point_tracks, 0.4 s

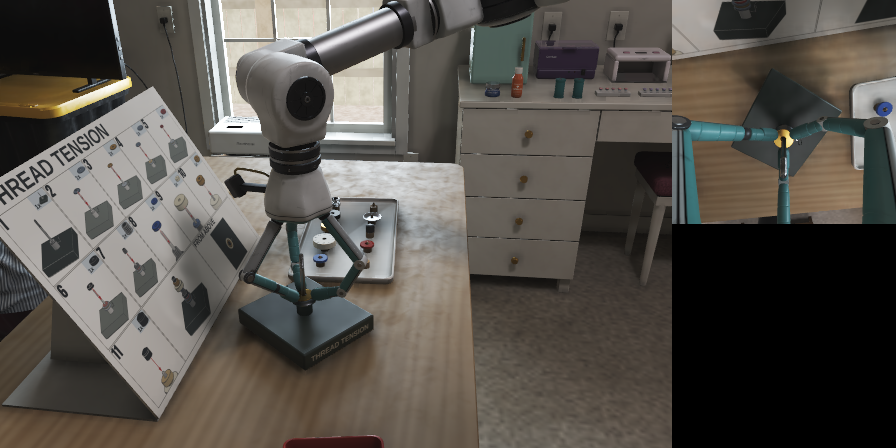R -41 113 815, 3 89 45, 74 -32 60, 19, tips 0 -15 166, 14 7 167, -14 8 166. Base. Camera 494, -3 -89 -45
0: (298.7, 227.8, 0.762)
1: (292.5, 314.8, 0.804)
2: (314.9, 303.0, 0.827)
3: (0.000, -0.015, 0.166)
4: (0.014, 0.007, 0.167)
5: (-0.014, 0.008, 0.166)
base: (0.000, 0.000, 0.000)

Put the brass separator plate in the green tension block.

0: (299.3, 229.3, 0.763)
1: (297.5, 313.6, 0.810)
2: (311.0, 306.5, 0.824)
4: (0.012, 0.006, 0.166)
5: (-0.012, 0.007, 0.166)
